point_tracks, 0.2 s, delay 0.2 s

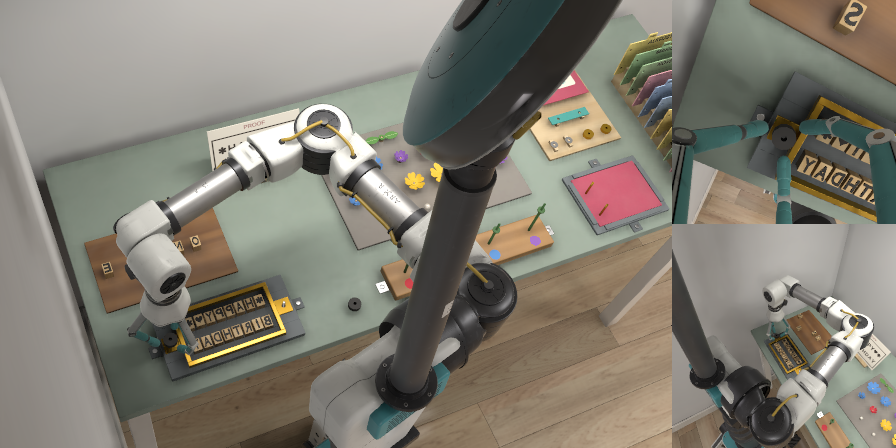R -310 214 1615, -11 50 86, 94 -24 26, 39, tips 0 -26 199, 22 13 199, -23 13 199. Base. Camera 1572, 11 -50 -86
0: (165.7, 310.6, 1.512)
1: (153.8, 341.5, 1.607)
2: (184.9, 332.9, 1.623)
3: (0.000, -0.026, 0.199)
4: (0.022, 0.013, 0.199)
5: (-0.023, 0.013, 0.199)
base: (0.000, 0.000, 0.000)

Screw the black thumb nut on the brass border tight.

0: (165.7, 310.6, 1.512)
1: (165.4, 351.5, 1.600)
2: (173.4, 322.7, 1.630)
